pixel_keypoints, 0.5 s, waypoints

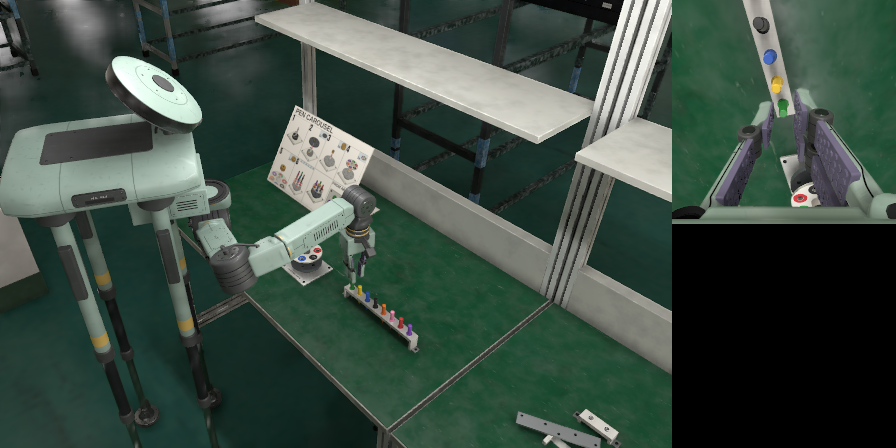R 56 137 1637, -1 80 61, -89 26 -36, 20. Base. Camera 2013, 0 -80 -60

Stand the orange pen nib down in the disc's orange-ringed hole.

R550556464553601467542610463 B500500500
